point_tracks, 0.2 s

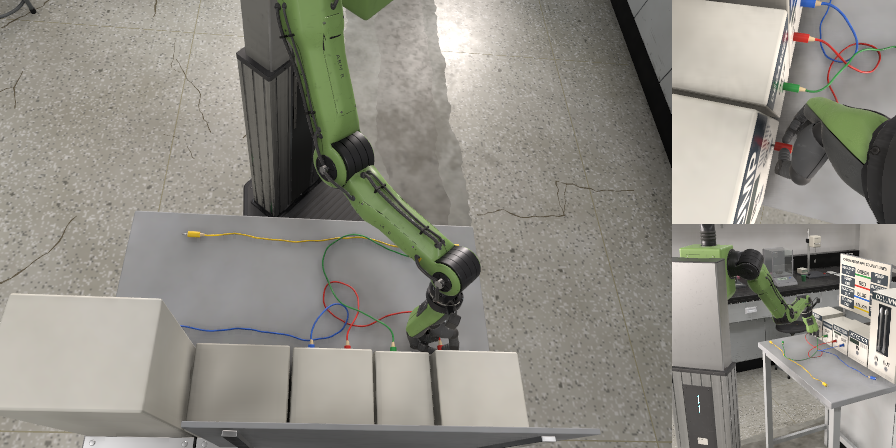R 207 255 977, 49 75 44, -80 18 57, 4, tips 16 33 106, 18 57 109, 6 45 62, -10 43 56. Base. Camera 1008, 9 -46 -88
0: (414.9, 311.0, 0.924)
1: (445.7, 351.8, 0.971)
2: (434.5, 352.2, 0.984)
3: (0.016, 0.033, 0.106)
4: (0.018, 0.057, 0.109)
5: (0.006, 0.045, 0.062)
6: (-0.010, 0.043, 0.056)
base: (0.000, 0.000, 0.000)

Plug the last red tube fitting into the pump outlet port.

0: (414.8, 309.2, 0.928)
1: (447.2, 349.4, 0.973)
2: (434.4, 350.2, 0.988)
3: (0.016, 0.031, 0.106)
4: (0.018, 0.060, 0.109)
6: (-0.010, 0.042, 0.056)
